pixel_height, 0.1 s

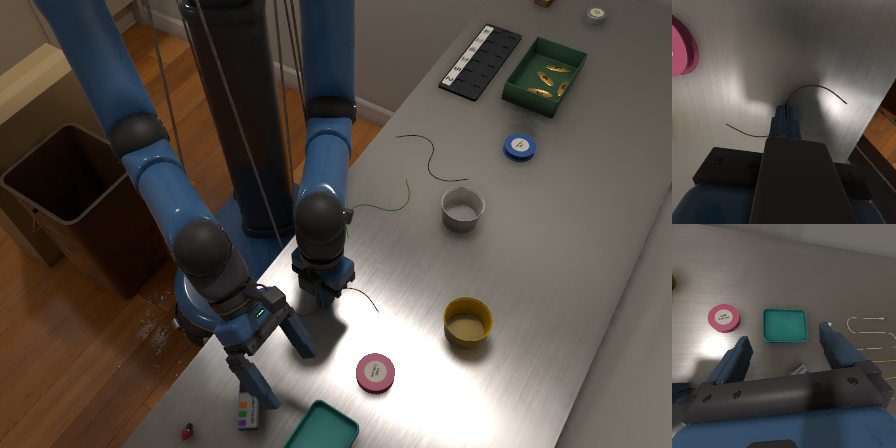R -97 839 321, 47 71 -52, -45 -31 -83, 94. L -52 947 500, -1 100 -7, -81 3 59, 1. Camera 968, -3 82 57, 100 3 0

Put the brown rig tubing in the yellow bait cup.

R287373129500500500500 L324290044488496502499
